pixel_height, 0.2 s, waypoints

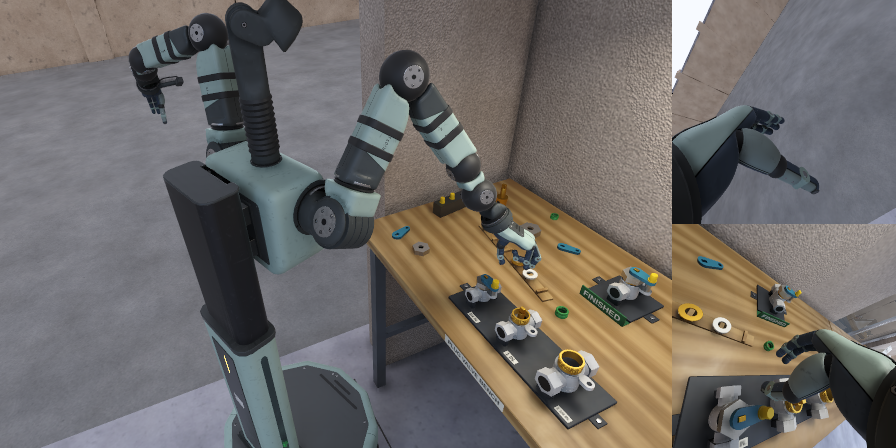R 363 677 761, 0 100 -1, 96 -1 -29, 38, tips 12 14 104, 20 65 105, 5 65 105, -8 34 56. L -583 492 1330, -2 100 2, 41 2 -91, 81, tips 13 10 103, 18 -89 104, 3 -89 105, -11 -90 102. Base. Camera 810, -4 58 81, 100 7 0

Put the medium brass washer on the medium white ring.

R508251123500466500501t500500500i500501500m500501500r500501500 L162114319500500500500 B500500500
